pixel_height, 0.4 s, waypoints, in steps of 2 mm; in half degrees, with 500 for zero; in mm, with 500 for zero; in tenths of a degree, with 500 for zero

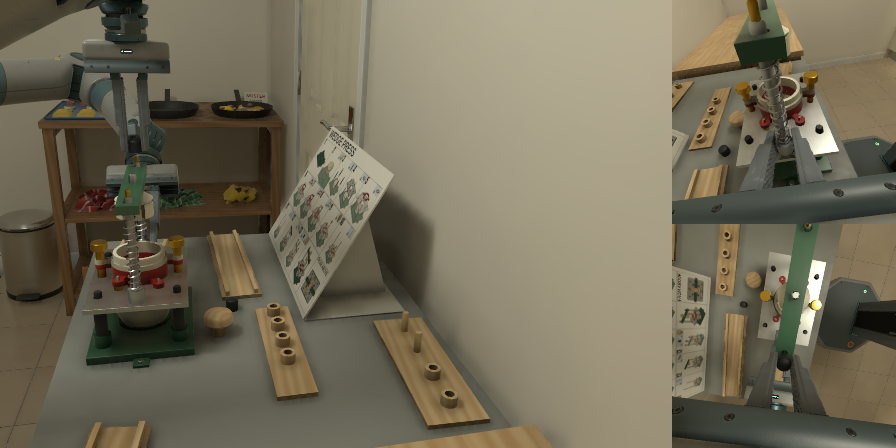R -331 231 978, 0 100 0, -96 0 -27, 20. L -330 410 975, 20 56 -81, -97 1 -24, 24. Base. Camera 1326, 1 35 94, 100 -4 0

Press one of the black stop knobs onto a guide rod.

R134143547500501500489 L142242457501500500490 B500500500
